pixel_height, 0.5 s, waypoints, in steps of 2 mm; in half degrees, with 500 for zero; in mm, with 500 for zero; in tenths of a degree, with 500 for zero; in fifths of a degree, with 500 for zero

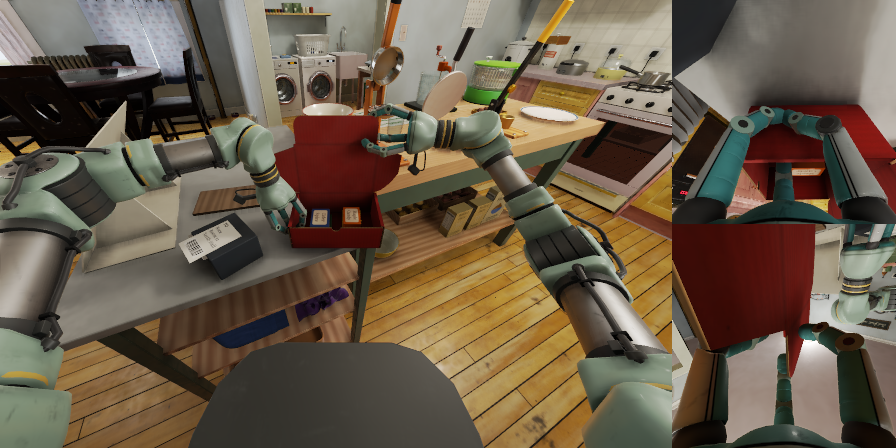R 82 201 553, -95 9 29, -29 -54 -79, 39, tips 0 -28 147, 24 14 147, -24 14 147. L -121 411 441, 21 98 1, -48 10 87, 3, tips 0 4 144, 6 -3 146, -15 -9 146. Base. Head 0 42. Camera 1285, 0 67 74, 100 0 0

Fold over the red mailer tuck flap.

R369131543546496485501t500500500i500500500m500500500 L291230430498499501528t500477484i468518470m533519474 B500500500 E503499
